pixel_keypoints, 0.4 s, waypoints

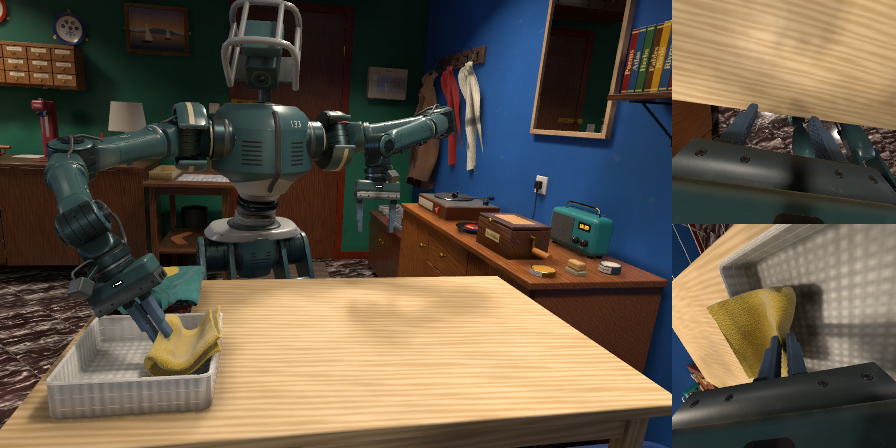R -290 179 726, 48 85 23, -87 49 -4, 9. L 101 9 1141, -4 99 11, -99 -3 -11, 71. Base. Camera 1229, 5 -97 -23

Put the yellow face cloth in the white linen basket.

R278576501319668499305676498 L540434500 B500500500
